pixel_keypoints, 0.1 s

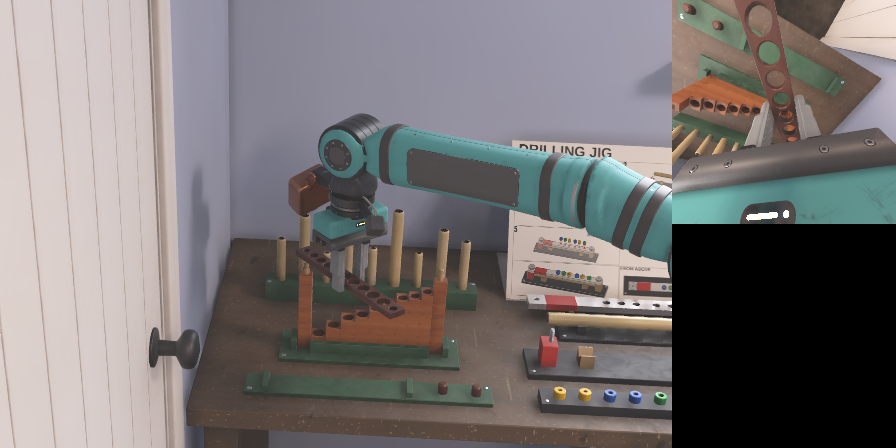R 19 87 1688, -3 90 44, -80 24 -55, 28. Camera 1008, 3 -90 -44

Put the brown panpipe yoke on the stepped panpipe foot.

R518472508526572503504576512
